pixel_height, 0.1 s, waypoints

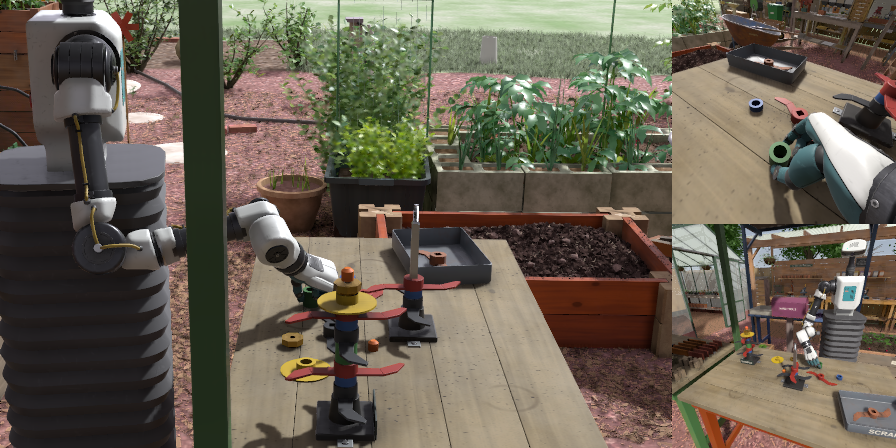R -39 766 1881, -13 87 48, 96 0 27, 15, tips 15 26 125, 15 68 125, 6 43 73, -10 40 65, -21 39 59. Base. Camera 788, 0 31 95, 100 -1 0

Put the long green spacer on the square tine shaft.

R311295023500500500486t501517495i502484495m500500499r500500498l501500498 B500500500
